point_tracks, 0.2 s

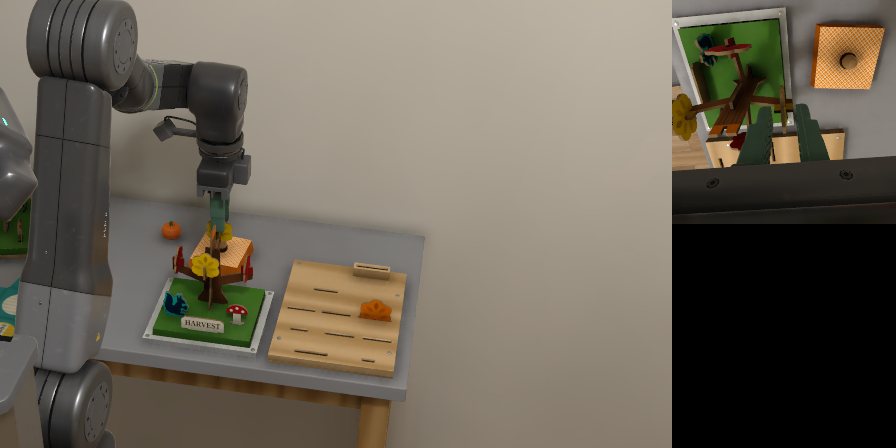R -180 -8 1700, -6 82 57, 13 -56 82, 20. Base. Camera 1102, 6 -82 -57
0: (219.1, 151.4, 1.632)
1: (216.2, 225.0, 1.684)
2: (221.8, 210.7, 1.717)
base: (0.000, 0.000, 0.000)

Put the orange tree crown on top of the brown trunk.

0: (228.7, 138.1, 1.614)
1: (225.6, 212.8, 1.666)
2: (231.1, 198.5, 1.699)
